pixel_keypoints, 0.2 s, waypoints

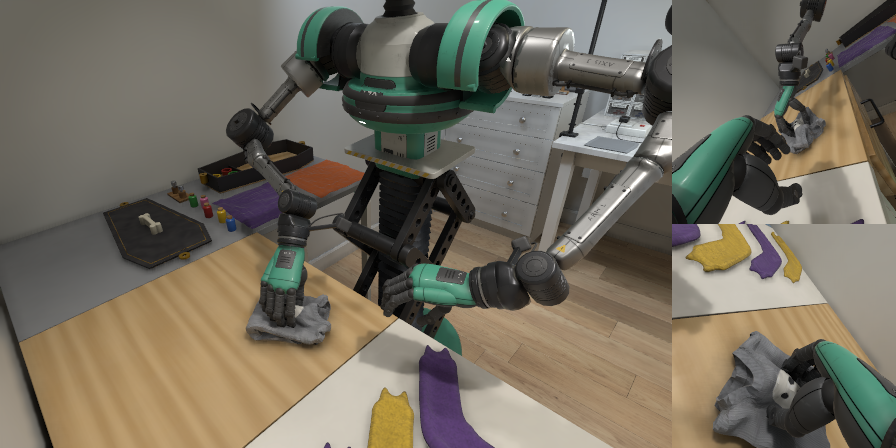R -85 181 790, 3 89 46, -25 45 -86, 36, tips 16 22 124, 21 74 126, 4 73 125, -13 68 122, -27 70 109. L 123 146 653, -35 70 62, 83 53 -14, 40, tips 15 -19 124, 21 -74 125, 4 -74 125, -13 -75 122, -28 -77 109. Base. Camera 1330, -5 -87 -50

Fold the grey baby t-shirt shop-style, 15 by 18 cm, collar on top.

R454556504463615508455645501t500499500i500500500m500501500r500501500l500500500 L608560500587643499555611501t500500500i500500500m500500500r500500500l500500500 B500500500
